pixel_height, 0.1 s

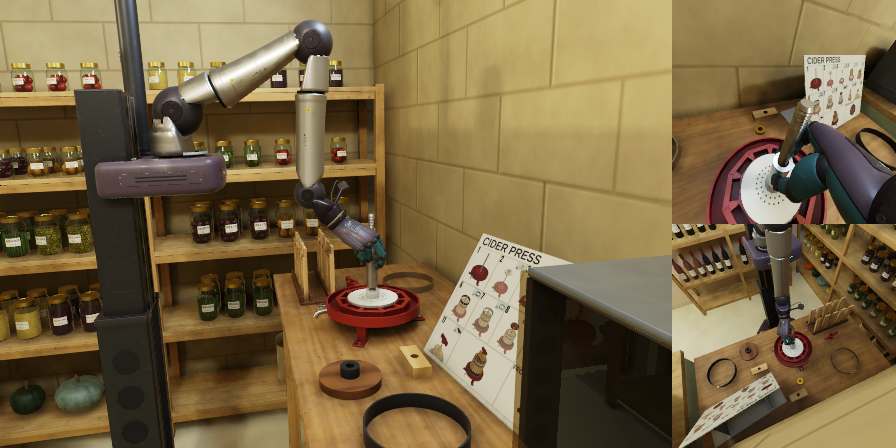R 80 343 1181, 23 91 33, 83 0 -56, 22, tips 15 28 124, 24 64 126, 6 65 125, -11 43 56, -22 41 51. Base. Camera 515, -1 20 98, 100 3 0

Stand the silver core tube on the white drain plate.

R371264163500500500485t501513496i499493498m500494498r500500500l500500500
